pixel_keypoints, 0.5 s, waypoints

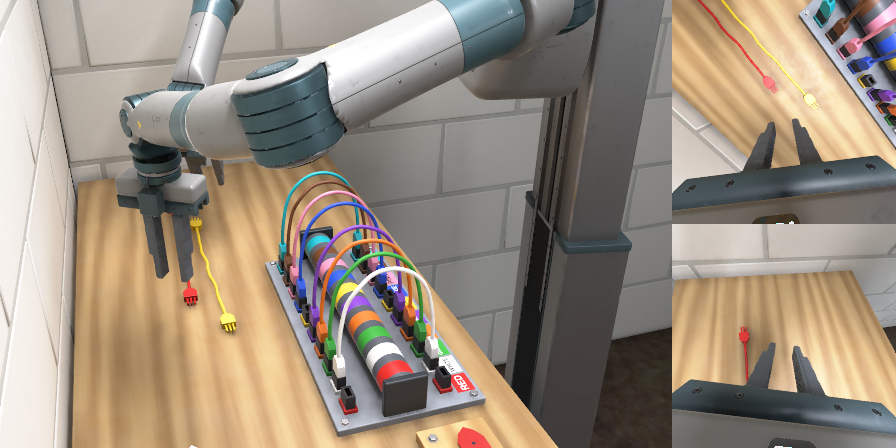R -262 -96 1502, 1 45 90, 100 -1 0, 32. L -258 74 1150, 2 87 49, 96 12 -25, 32. Base. Camera 710, -1 -89 -46

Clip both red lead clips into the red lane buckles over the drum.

R334411529321430528345426537 L320454537341563515309564501 B500500500
